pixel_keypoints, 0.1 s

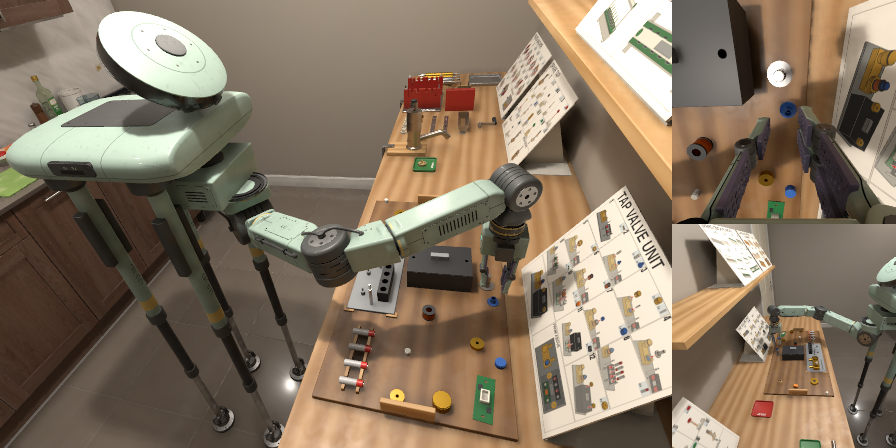R 354 125 830, 11 79 61, 96 8 -28, 30. Base. Camera 727, -12 -79 -60

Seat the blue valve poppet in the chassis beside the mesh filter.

R665537519646595516669598516 B500500500
